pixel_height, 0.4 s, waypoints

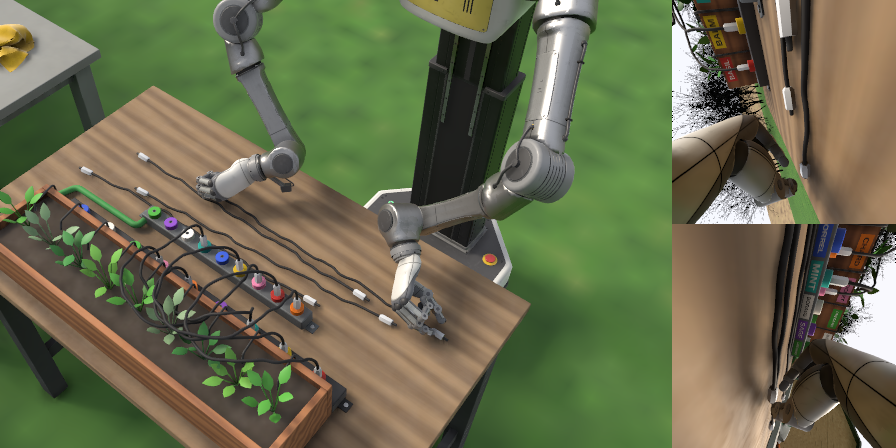R -296 1318 1228, -70 44 56, -61 3 -79, 8, tips 16 33 134, 17 68 135, 7 47 81, -11 43 71. L 232 1302 817, 71 44 -54, 62 -3 79, 10, tips 16 -33 134, 17 -69 136, 6 -47 80, -11 -43 72. Base. Camera 1340, 1 77 64, 100 -2 0

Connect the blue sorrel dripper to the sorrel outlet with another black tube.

R209181015500505500501t500500500i500501500m500500500r501500500 L434328020500501500501t500499500i500500500m500500500r500500500 B500500500
